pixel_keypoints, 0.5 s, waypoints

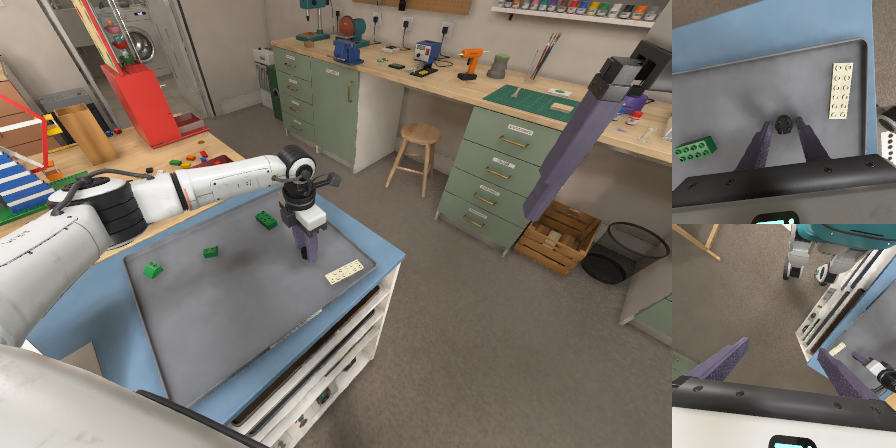R 269 -3 257, 0 71 71, -94 -24 24, 128. L -77 69 697, 0 71 71, 62 56 -55, 45. Base. Head 20 45. Camera 1368, 0 -71 -71

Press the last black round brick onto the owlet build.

R888296500 L466488500473542517467534485 B500500500 E499500
